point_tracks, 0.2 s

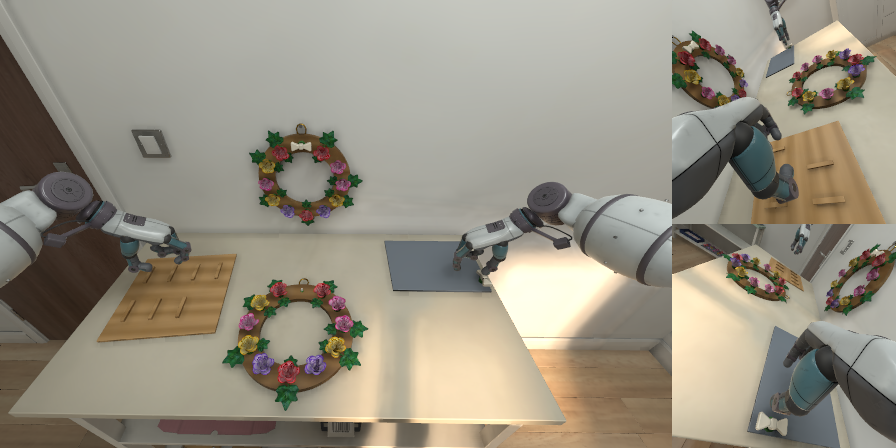R 385 124 791, -2 78 62, -98 -14 14, 34, tips 21 20 154, 22 96 155, 9 54 92. L -439 107 718, 0 79 62, -94 21 -27, 31, tips 24 -23 135, 24 -93 136, 8 -55 93. Base. Head 0 38. Camera 670, 0 -79 -62
0: (486.3, 234.6, 0.716)
1: (481.2, 268.2, 0.787)
2: (461.0, 265.2, 0.795)
3: (0.021, 0.020, 0.154)
4: (0.022, 0.096, 0.155)
5: (0.009, 0.054, 0.092)
10: (144.2, 228.5, 0.644)
11: (152.8, 267.2, 0.711)
12: (174.6, 262.2, 0.725)
13: (0.024, -0.023, 0.135)
14: (0.024, -0.093, 0.136)
15: (0.008, -0.055, 0.093)
base: (0.000, 0.000, 0.000)
head: (0.000, 0.665)

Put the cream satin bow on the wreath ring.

0: (501.0, 234.6, 0.724)
1: (495.2, 267.0, 0.797)
2: (475.6, 266.3, 0.799)
10: (144.2, 228.5, 0.644)
11: (152.9, 267.3, 0.711)
12: (174.6, 262.3, 0.725)
